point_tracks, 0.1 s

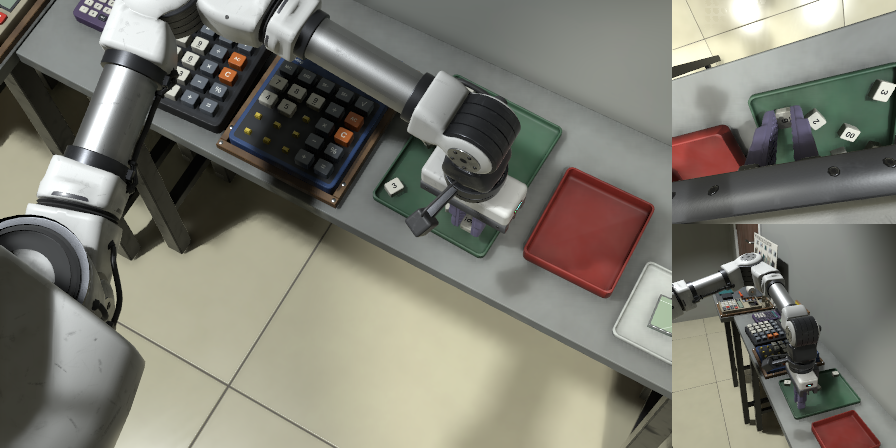R 159 -4 1346, 6 39 92, -84 -48 26, 16. Camera 1278, -6 -39 -92
0: (473.4, 176.6, 1.236)
1: (480.7, 226.8, 1.341)
2: (454.8, 212.4, 1.351)

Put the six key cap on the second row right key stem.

0: (460.8, 156.6, 1.215)
1: (463.5, 204.8, 1.323)
2: (447.9, 198.4, 1.327)
